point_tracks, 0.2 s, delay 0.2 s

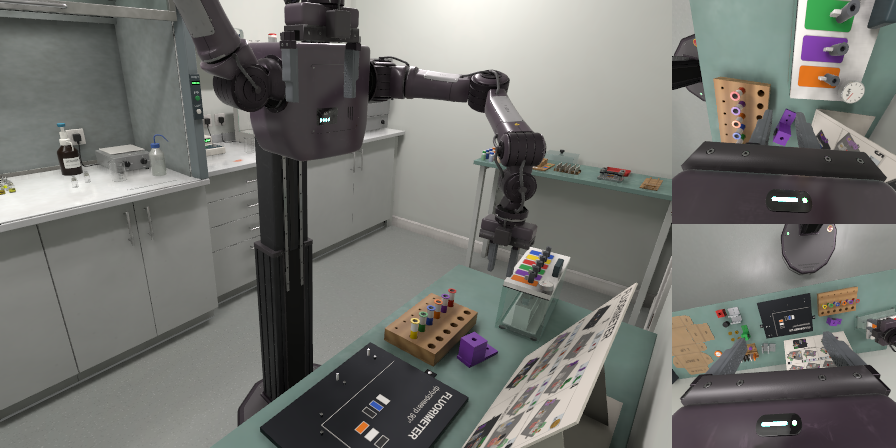R -21 -210 647, -2 92 38, 74 -25 63, 110. L 391 105 967, -2 92 38, 78 25 -57, 33. Base. Camera 639, 2 -92 -38
0: (321.9, 5.8, 0.601)
1: (288.7, 92.9, 0.606)
2: (350.7, 89.3, 0.688)
10: (508.6, 220.5, 0.921)
11: (511.0, 270.9, 0.952)
12: (488.5, 263.9, 0.982)
base: (0.000, 0.000, 0.000)

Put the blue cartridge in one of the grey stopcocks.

0: (321.8, 6.0, 0.601)
1: (288.6, 93.1, 0.606)
2: (350.7, 89.4, 0.688)
10: (465.9, 237.3, 0.925)
11: (469.6, 287.1, 0.955)
12: (448.7, 279.4, 0.986)
